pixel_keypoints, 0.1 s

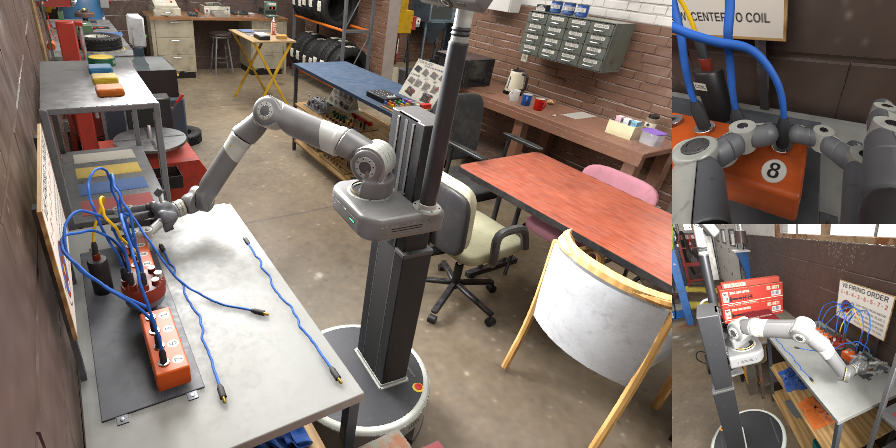R -681 25 1490, -73 41 -54, -68 -39 62, 10, tips 0 -18 157, 30 105 172, 0 15 160, -30 95 176. Base. Camera 904, 7 -86 -50

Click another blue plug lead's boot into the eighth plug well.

R327487502294512500289505504t500497499i500501500m500502499r500500500 B500500500
